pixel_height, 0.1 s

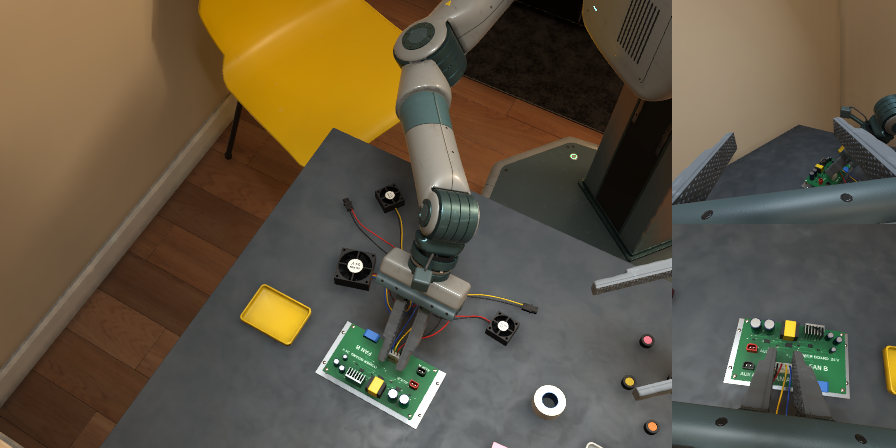R 41 1200 455, -30 82 -49, -86 0 52, 20. L 313 943 377, -98 7 -21, -21 -4 98, 128. Camera 1248, -4 86 50, 100 4 0

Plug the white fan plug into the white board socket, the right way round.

R393356046502500498491 L622337306500500500500
